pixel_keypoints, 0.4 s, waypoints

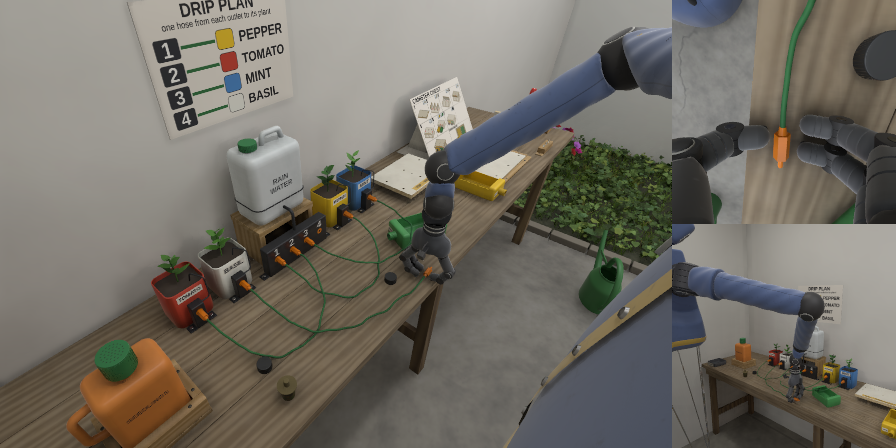R 271 157 1118, 2 79 61, -80 -36 49, 28, tips 0 -26 158, 15 25 160, -15 25 160. Base. Camera 1566, -2 -79 -61

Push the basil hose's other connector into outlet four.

R593531500594579502581571498t500505500i500494500m500494500
